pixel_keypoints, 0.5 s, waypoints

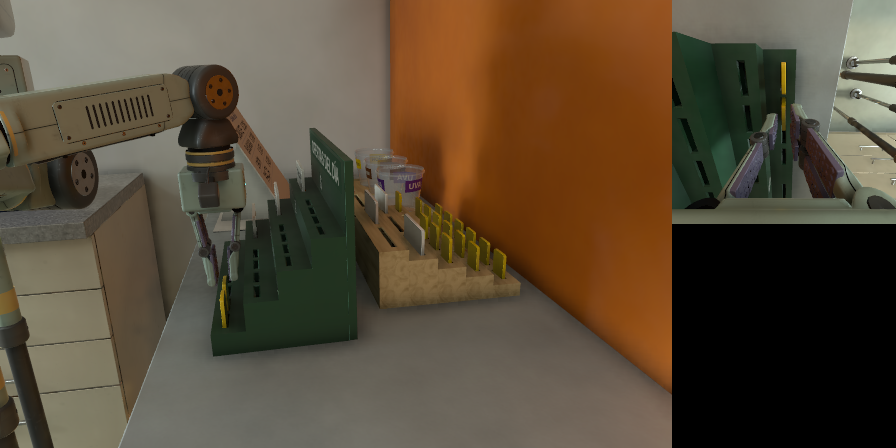R -163 64 715, 4 95 30, -99 8 -14, 16. Base. Camera 359, -4 -95 -30

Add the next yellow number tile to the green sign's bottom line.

R382291468402421480379426457 B500500500
